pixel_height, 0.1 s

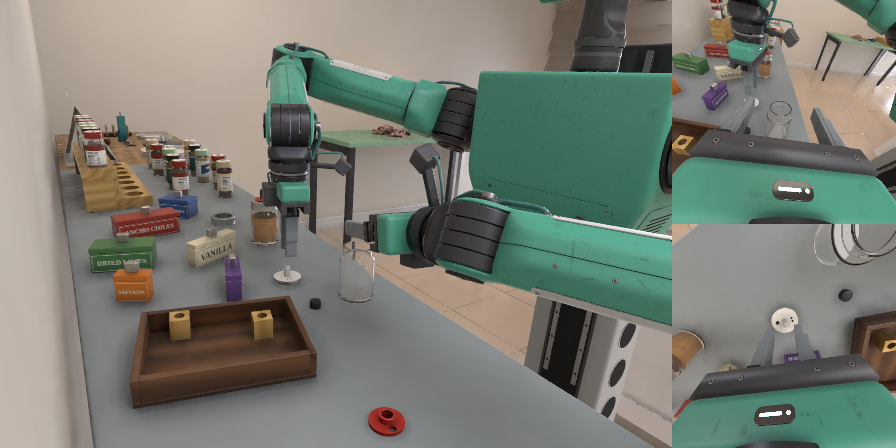R -73 289 748, 0 100 -1, 28 -1 -96, 30. L 73 205 625, -37 24 90, 93 1 38, 84. Base. Camera 355, 1 31 95, 100 -3 0

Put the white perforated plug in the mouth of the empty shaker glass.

R288245067 L376231134504500499500 B500500500
